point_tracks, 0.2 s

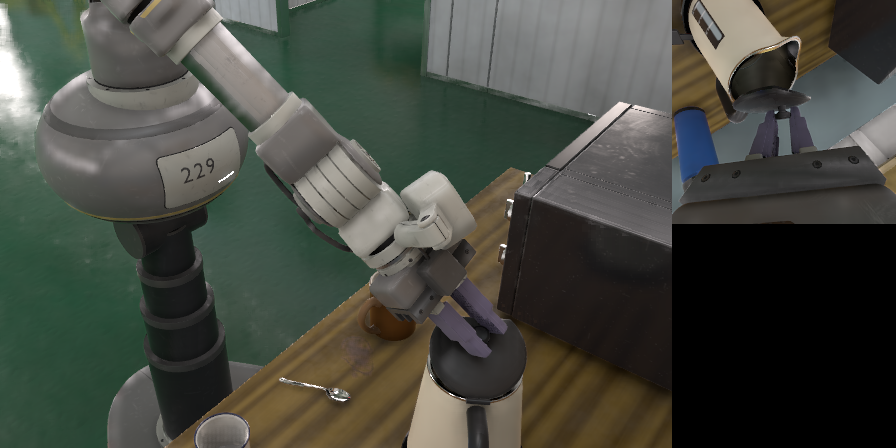R 152 114 688, 68 69 24, 62 -72 31, 20. Camera 723, -2 -83 -56
0: (406.2, 254.4, 0.659)
1: (471.0, 348.2, 0.682)
2: (492.4, 318.3, 0.695)

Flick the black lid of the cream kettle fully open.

0: (404.4, 263.1, 0.638)
1: (472.8, 350.9, 0.672)
2: (493.8, 321.6, 0.679)
